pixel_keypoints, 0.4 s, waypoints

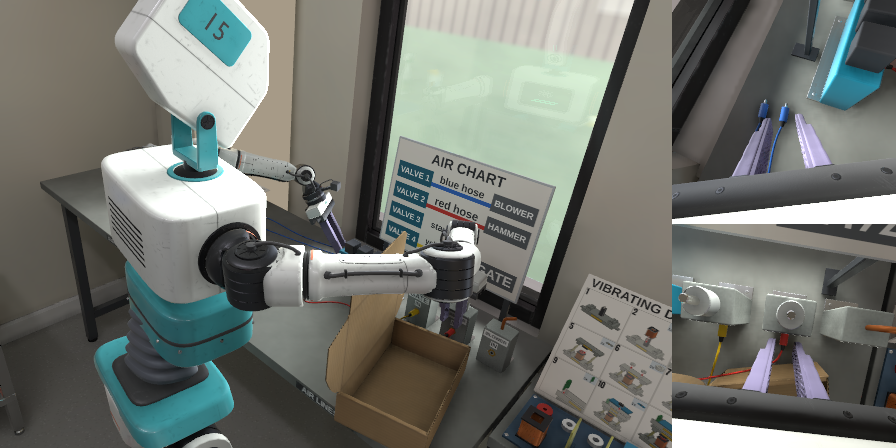R 284 234 1262, 4 81 58, 74 37 -56, 27. L 13 70 1623, 43 85 31, -24 44 -87, 36. Base. Camera 1669, 8 -88 -47

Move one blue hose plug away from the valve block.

R618585500 L492500508506554508510541508 B500500500
